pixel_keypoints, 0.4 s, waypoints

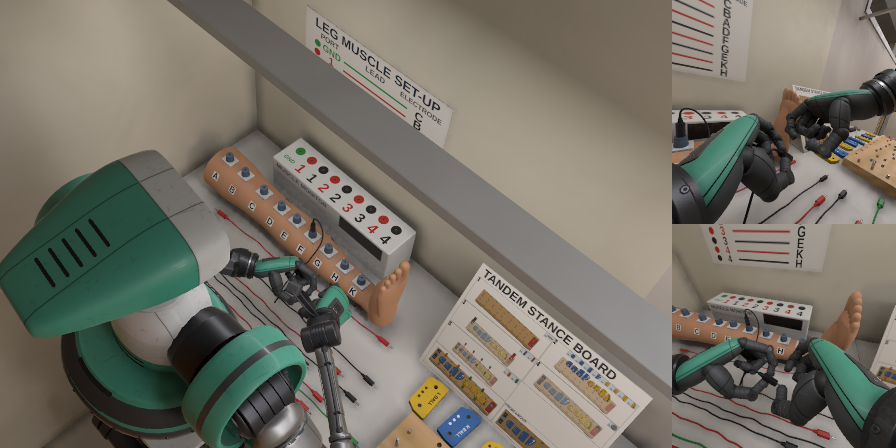R -50 169 1646, -45 13 88, 71 -55 44, 11, tips 17 28 106, 17 66 108, 7 44 74, -10 40 65, -21 39 59. L -61 165 1668, 60 79 10, -80 60 3, 1, tips 17 -34 106, 19 -56 108, 7 -45 64, -10 -42 57, -22 -41 52. Base. Camera 2420, 6 -58 -81

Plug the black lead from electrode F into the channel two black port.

R490636512460646510473630512i500501500m500501499r500500501l500501499 L445516496476579506480574508t501489495i502511494m500500499r500499500l500499499 B500500500
